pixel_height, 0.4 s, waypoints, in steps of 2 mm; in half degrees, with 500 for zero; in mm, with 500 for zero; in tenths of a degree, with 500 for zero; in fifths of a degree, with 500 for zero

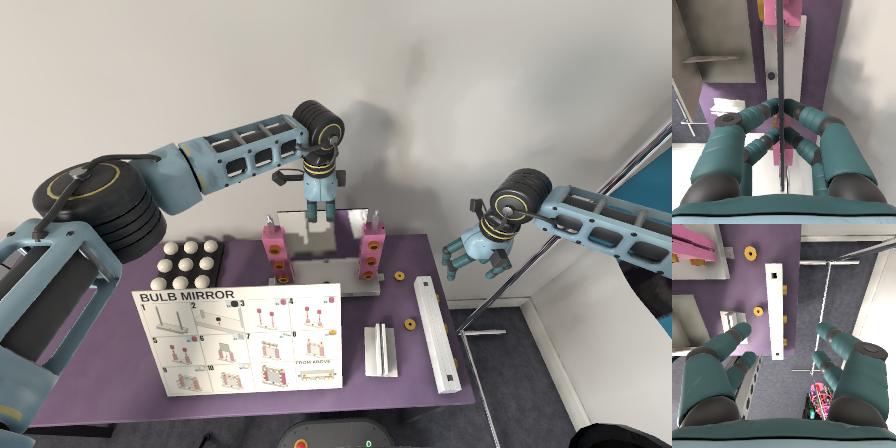R 283 545 306, 0 100 0, 100 0 5, 67, tips 19 -42 131, 19 42 131, -19 42 131, -19 -41 131. L -32 494 411, -1 100 -1, -4 1 100, 0, tips 18 4 130, 19 -9 131, -19 -8 130, -19 5 131. Base. Head -2 52. Camera 1545, 0 79 61, 100 0 0

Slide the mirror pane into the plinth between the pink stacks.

R467266500i500500500m500500500r500500500 L321218518500500500500t500474483i500541467m500539465r500461465 B500500500
